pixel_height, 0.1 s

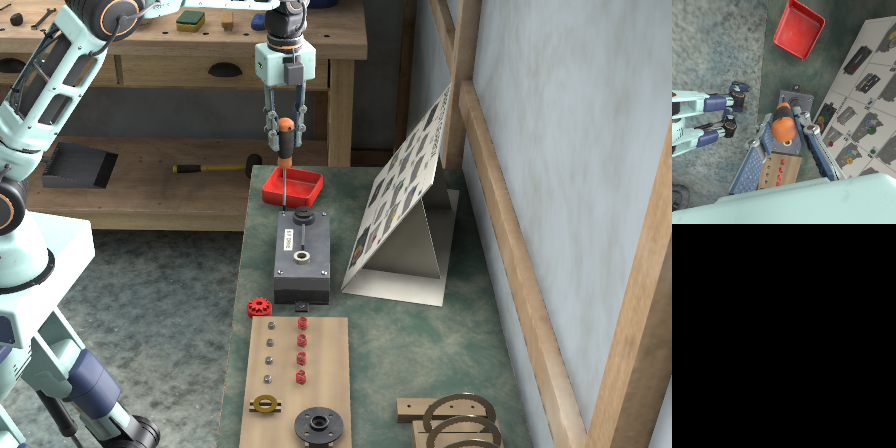R -75 808 1494, -1 100 0, 90 1 43, 32. Base. Camera 1051, 1 56 83, 100 -3 0

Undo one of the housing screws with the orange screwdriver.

R284135243499556500468 B500500500
